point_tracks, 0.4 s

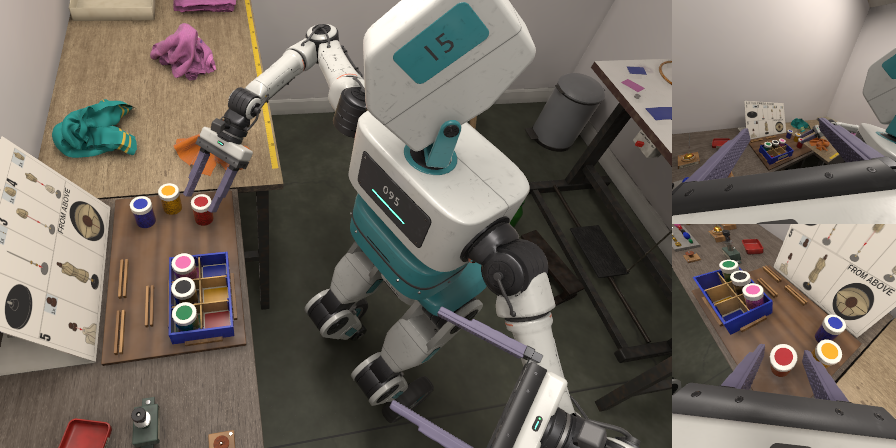R -334 -61 1205, -45 87 21, -83 -50 27, 70. L 118 185 656, -85 -43 30, 49 -85 20, 128. Base. Camera 1042, 10 -60 -79
0: (220.0, 155.0, 1.180)
1: (214.2, 207.3, 1.193)
2: (186.8, 189.6, 1.217)
10: (508.0, 407.9, 0.620)
11: (447.2, 311.4, 0.671)
12: (397.0, 410.4, 0.641)
base: (0.000, 0.000, 0.000)

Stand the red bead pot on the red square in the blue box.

0: (220.1, 156.9, 1.185)
1: (214.3, 208.9, 1.198)
2: (187.1, 191.3, 1.222)
10: (508.1, 407.9, 0.620)
11: (447.3, 311.4, 0.671)
12: (397.0, 410.4, 0.641)
